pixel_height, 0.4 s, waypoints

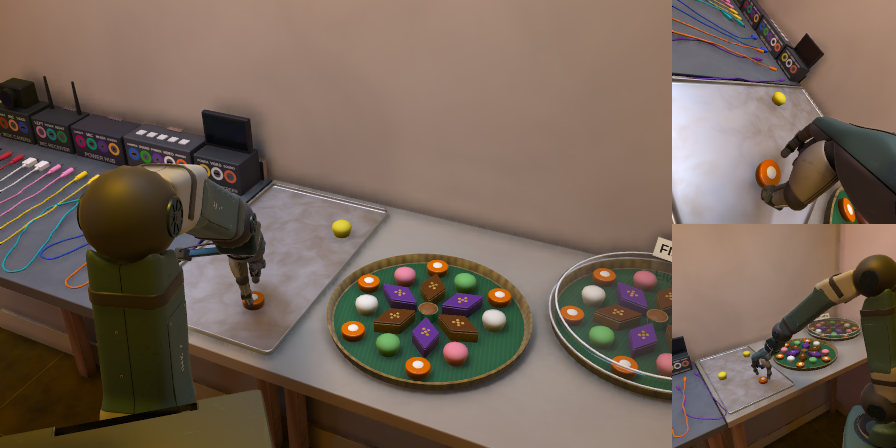R -171 808 1063, 4 100 0, 9 0 100, 30, tips 15 16 124, 15 78 125, 7 43 74. Base. Camera 849, -2 54 84, 100 3 0

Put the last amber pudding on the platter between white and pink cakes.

R252295023500500500491t500506500i500493500m500500500 B500500500
